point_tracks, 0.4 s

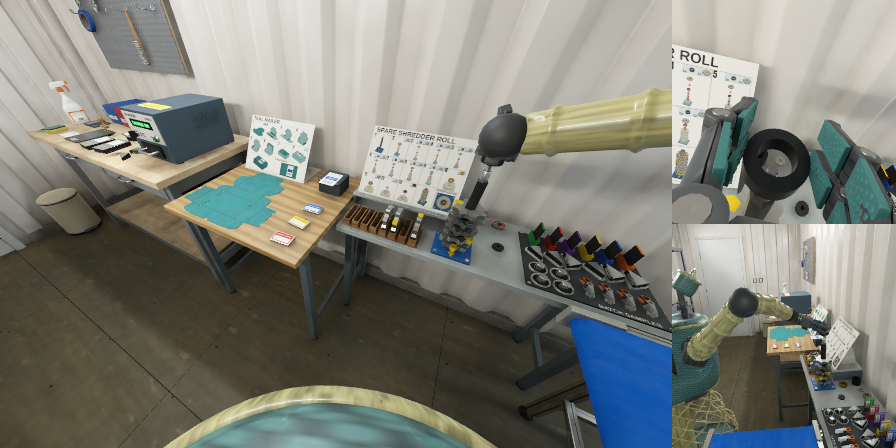R 462 -214 640, 54 -17 82, 80 39 -45, 57. Base. Camera 614, 0 -76 -65
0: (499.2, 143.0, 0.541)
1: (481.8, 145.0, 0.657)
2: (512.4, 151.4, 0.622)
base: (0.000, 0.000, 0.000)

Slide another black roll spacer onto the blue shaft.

0: (489.6, 161.7, 0.576)
1: (475.6, 162.8, 0.691)
2: (500.6, 168.8, 0.661)
